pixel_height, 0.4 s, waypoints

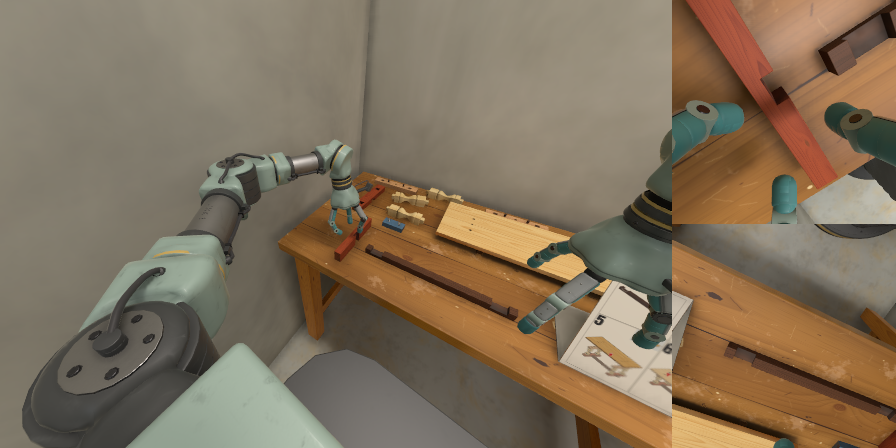R 338 304 176, 0 100 0, -79 0 61, 142, tips 0 -82 147, 71 41 147, -71 41 147. L 45 493 568, 17 98 -11, 81 -21 -55, 58, tips 0 37 147, 32 -19 147, -32 -18 147. Base. Head 37 40. Camera 577, 0 65 76, 100 0 0

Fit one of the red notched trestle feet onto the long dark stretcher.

R565303273500500500500 L348236036500500500501t500499500i499501499m500500500 E500500
